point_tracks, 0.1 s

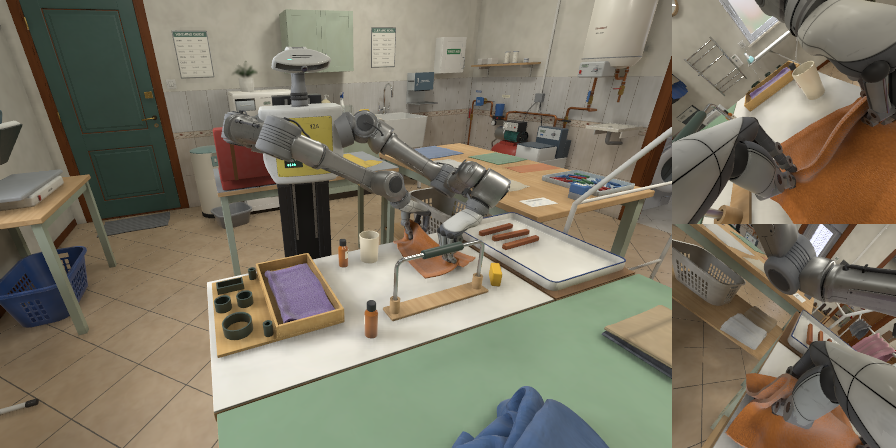R 265 37 1146, 7 91 41, 93 -20 29, 0, tips 17 39 134, 26 53 135, 3 53 135, -11 51 132. L 331 94 1001, 0 92 40, 92 -16 35, 0, tips 17 -41 135, 26 -54 136, 3 -54 135, -11 -51 131. Base. Camera 1344, -3 -91 -41
0: (414.2, 200.8, 1.096)
1: (410.7, 234.6, 1.143)
2: (415.8, 233.4, 1.149)
3: (0.017, 0.039, 0.134)
4: (0.026, 0.053, 0.135)
5: (0.003, 0.053, 0.135)
6: (-0.011, 0.051, 0.132)
10: (452.4, 217.2, 0.954)
11: (449.6, 254.1, 1.005)
12: (444.2, 255.4, 0.998)
13: (0.017, -0.041, 0.135)
14: (0.026, -0.054, 0.136)
15: (0.003, -0.054, 0.135)
16: (-0.011, -0.051, 0.131)
base: (0.000, 0.000, 0.000)

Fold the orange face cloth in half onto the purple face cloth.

0: (414.5, 198.0, 1.092)
1: (410.9, 232.1, 1.138)
2: (416.1, 230.8, 1.144)
3: (0.022, 0.080, 0.113)
4: (0.018, 0.030, 0.123)
5: (0.005, 0.042, 0.129)
6: (-0.011, 0.052, 0.132)
10: (452.1, 215.1, 0.952)
11: (449.4, 252.2, 1.004)
12: (443.8, 253.5, 0.996)
13: (0.023, -0.083, 0.112)
14: (0.018, -0.030, 0.124)
15: (0.006, -0.044, 0.129)
16: (-0.011, -0.051, 0.132)
